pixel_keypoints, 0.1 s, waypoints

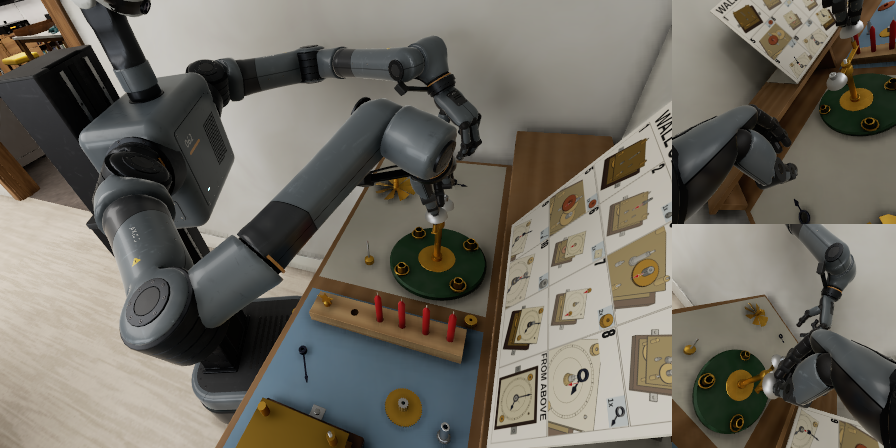R 176 -37 639, 35 69 63, 18 -71 68, 3, tips 17 34 123, 24 53 125, 6 55 125, -14 42 57. L 282 -177 842, 14 75 65, -62 -44 64, 26, tips 17 -25 124, 25 -68 124, 6 -68 124, -13 -40 66. Base. Camera 629, -14 -74 -66

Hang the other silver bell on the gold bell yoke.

R585383524596475513596466509t501510497i500495498m500495498r500499501 L621314499610384496624392502t500501500i500501500m500500500r500500500 B500500500
